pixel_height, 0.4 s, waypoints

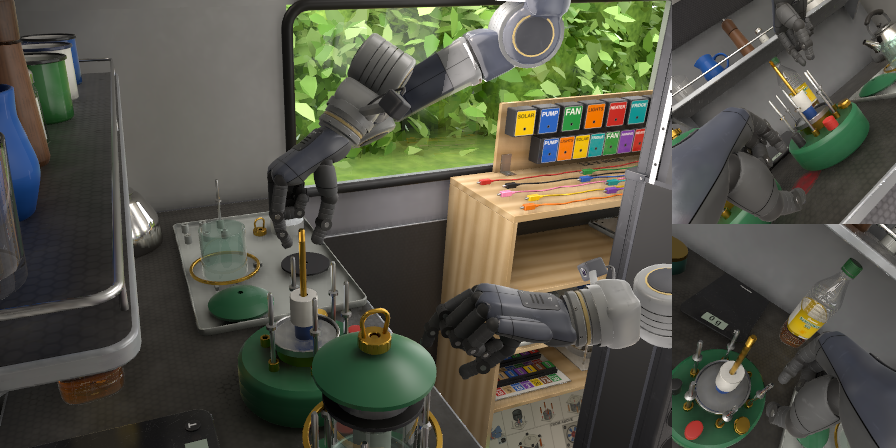R -45 316 692, 0 99 -14, -94 -5 -34, 13, tips 15 28 124, 15 67 126, 6 44 72, -10 40 66, -22 39 59. L 131 415 577, -64 77 6, 76 64 -7, 29, tips 15 -16 124, 15 -77 125, 6 -44 74, -10 -40 66, -21 -39 59. Base. Camera 503, 0 40 92, 100 0 0

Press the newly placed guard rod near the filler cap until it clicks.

R307239183514495507500t500500500i500500500m500500502r500500500l500500499 L449353088500500500499t500500500i500500500m500500500r500500500l500500500 B500500500
